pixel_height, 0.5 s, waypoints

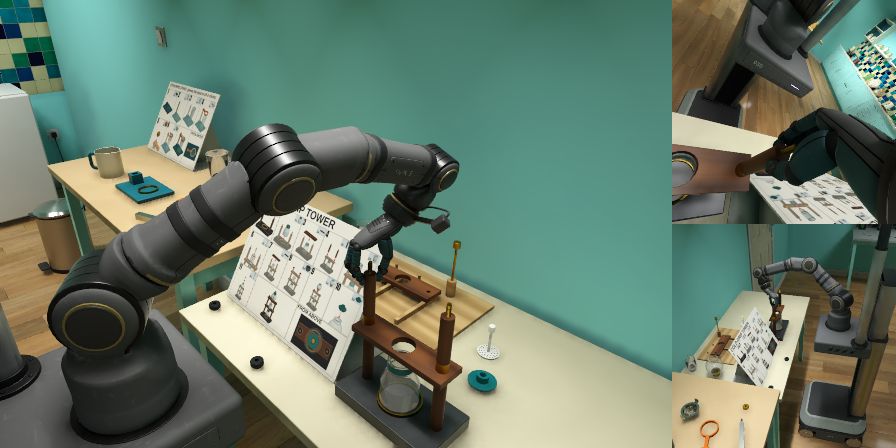R 53 450 714, 0 100 -1, -99 0 -15, 15, tips 13 25 104, 18 53 105, 3 51 104. Base. Camera 708, -1 44 90, 100 1 0

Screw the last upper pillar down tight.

R369275258501636500485t501509498i499493498m500501500 B500500500
